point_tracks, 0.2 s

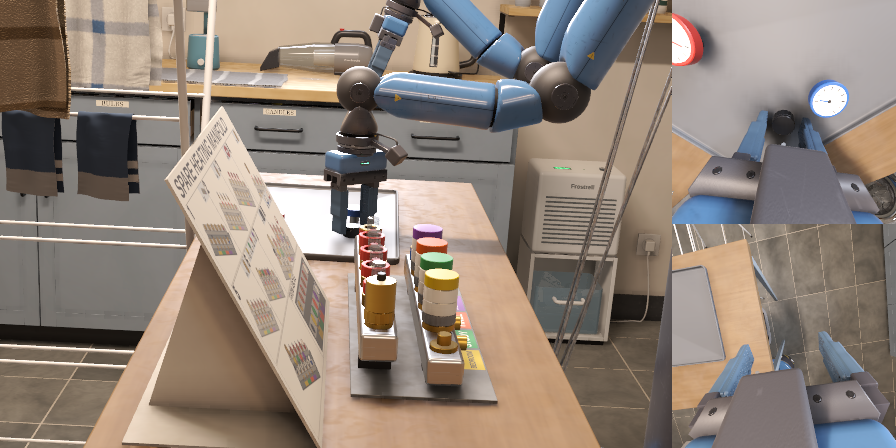R 81 -321 2179, -39 89 25, 2 -26 96, 94. L 28 0 1712, -4 96 26, 82 -11 56, 46. Base. Camera 1338, 5 -96 -27
0: (396.0, 18.3, 2.149)
1: (373.8, 74.8, 2.124)
2: (372.7, 68.2, 2.234)
10: (355.6, 152.0, 1.681)
11: (368.0, 220.6, 1.731)
12: (335.8, 225.0, 1.694)
base: (0.000, 0.000, 0.000)

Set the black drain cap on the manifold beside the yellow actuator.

0: (396.1, 18.3, 2.149)
1: (373.9, 74.8, 2.124)
2: (372.8, 68.2, 2.234)
10: (355.5, 154.3, 1.682)
11: (367.7, 222.8, 1.732)
12: (335.5, 227.2, 1.695)
